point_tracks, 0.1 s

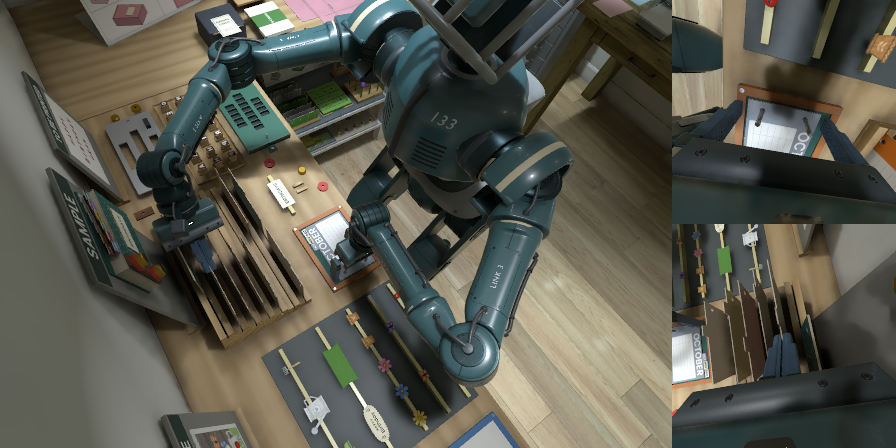R -248 79 828, 22 82 52, -83 44 -33, 0. L 47 93 999, -9 49 87, -83 44 -34, 110. Base. Camera 936, 9 -49 -87
0: (182.0, 211.8, 0.766)
1: (212.2, 261.1, 0.832)
2: (202.4, 266.0, 0.825)
10: (362.7, 239.0, 0.896)
11: (332.0, 276.0, 0.977)
12: (377.2, 249.9, 1.021)
base: (0.000, 0.000, 0.000)

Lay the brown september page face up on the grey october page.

0: (181.6, 210.6, 0.762)
1: (211.8, 260.3, 0.828)
2: (202.1, 265.1, 0.822)
10: (363.2, 237.5, 0.890)
11: (332.2, 274.9, 0.971)
12: (377.8, 248.5, 1.015)
